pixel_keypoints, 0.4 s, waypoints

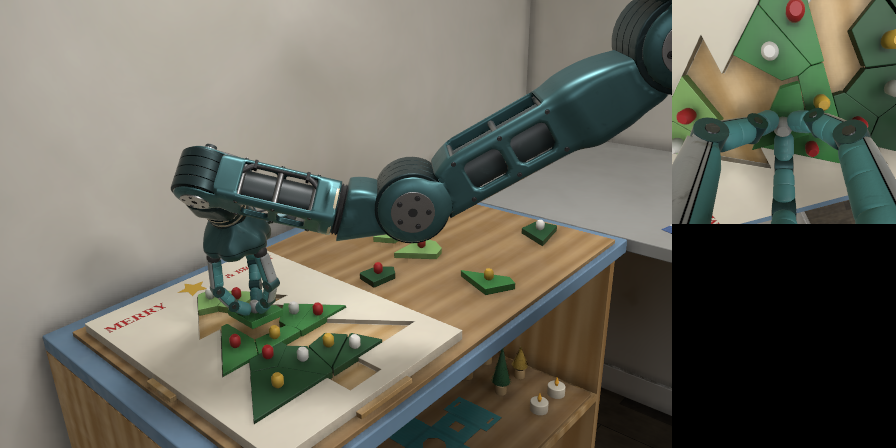R -122 117 1017, 17 89 42, -9 44 -89, 10, tips 0 -14 152, 11 6 152, -12 7 152. Base. Camera 566, -6 -92 -39

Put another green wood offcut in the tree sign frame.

R402517504420618499418628509t500511495i487490492m513488491 B500500500
